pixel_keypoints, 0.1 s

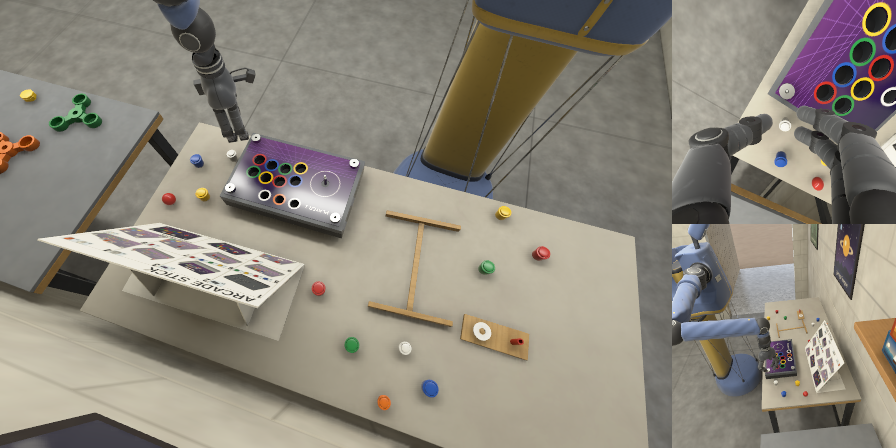R -262 -261 811, 1 39 92, 21 90 -38, 30, tips 0 -27 176, 15 26 178, -15 25 178. Base. Camera 765, -1 -40 -92

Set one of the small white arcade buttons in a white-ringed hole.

R372309507390350506390372506t500500500i500500500m500500500 B500500500
